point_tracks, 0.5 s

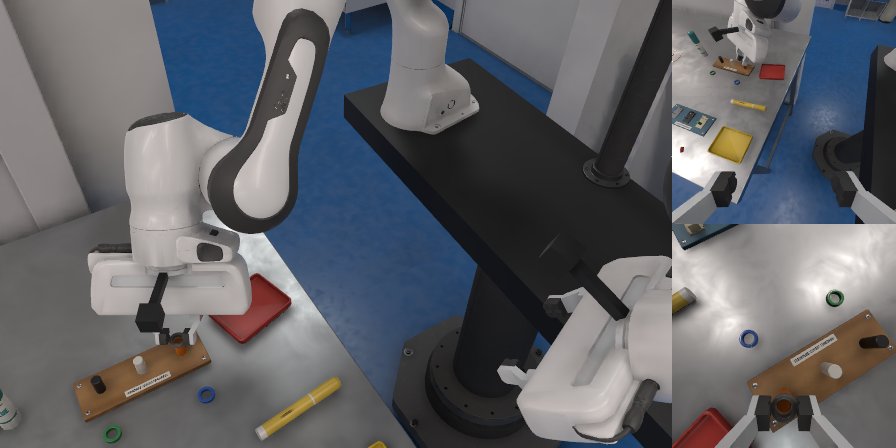R -211 146 776, 0 96 26, -100 0 0, 21. L 192 108 560, -59 10 80, 63 -55 54, 80. Camera 702, 0 -70 -71
0: (167.8, 246.9, 0.744)
1: (190.3, 333.6, 0.776)
2: (159.3, 333.7, 0.776)
10: (668.2, 344.6, 0.465)
11: (558.9, 303.8, 0.588)
12: (511.9, 373.0, 0.533)

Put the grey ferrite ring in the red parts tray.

0: (216.2, 203.9, 0.763)
1: (235.1, 289.3, 0.797)
2: (212.0, 290.1, 0.796)
10: (668.3, 344.1, 0.465)
11: (558.9, 303.4, 0.588)
12: (512.0, 372.6, 0.533)
